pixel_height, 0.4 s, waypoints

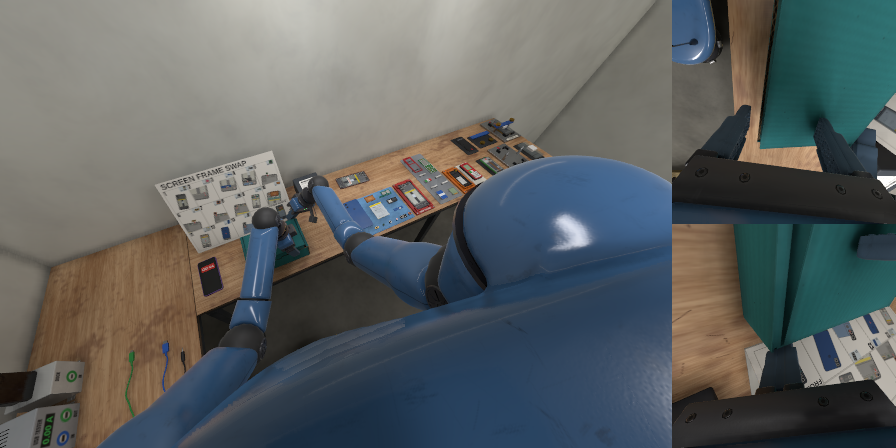R -196 779 548, -59 80 -5, -63 -51 -58, 0. L -168 746 404, 14 97 19, -43 -11 90, 77. Base. Camera 835, 0 83 55, 100 0 0

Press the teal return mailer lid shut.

R289216056 L291244076494500497499 B500500500
